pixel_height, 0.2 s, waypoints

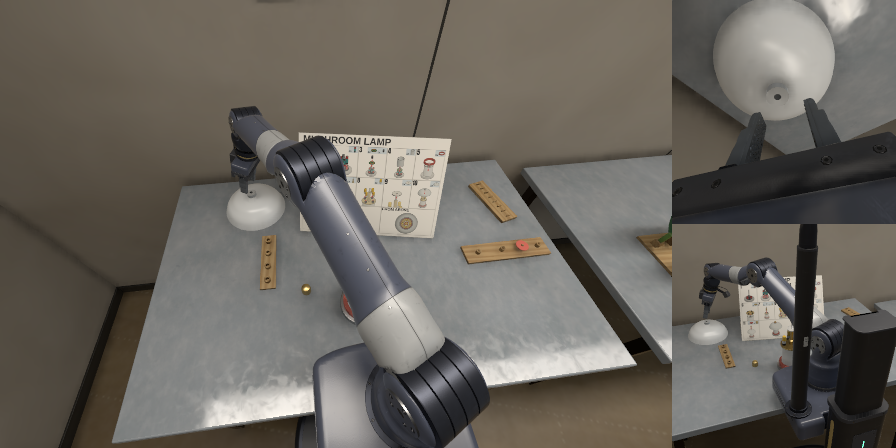R -268 626 631, -23 97 5, -23 0 -97, 46. Base. Head -7 53. Camera 749, 0 80 60, 100 0 0

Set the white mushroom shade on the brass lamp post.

R246181121501500501500 B500500500
